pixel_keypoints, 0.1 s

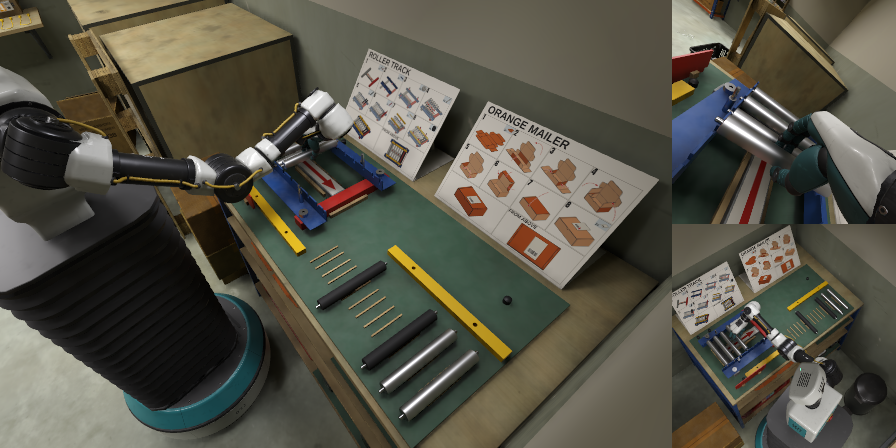R -83 -227 1121, -7 54 84, -57 -71 41, 21, tips 16 28 124, 24 64 126, 6 65 125, -10 43 56, -22 42 50. Base. Camera 757, -6 -68 -73

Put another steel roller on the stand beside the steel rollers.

R474356510476401512472394506t504530488i497483494m499486494r500499500l501500500 B500500500
